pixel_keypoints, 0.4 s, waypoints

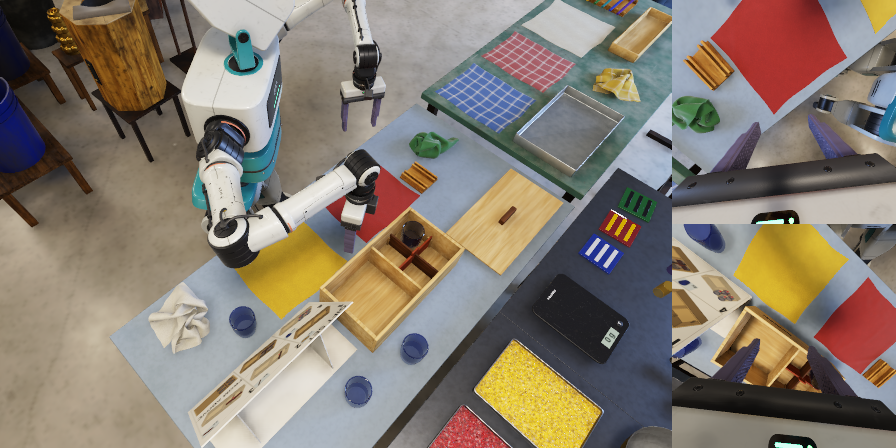R 46 22 1144, -3 54 84, 27 -81 53, 88. L 76 -329 1460, -4 55 84, -97 19 -17, 88. Base. Camera 1211, 4 -54 -84

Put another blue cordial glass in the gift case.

R495488500479545505508507494 L525307500
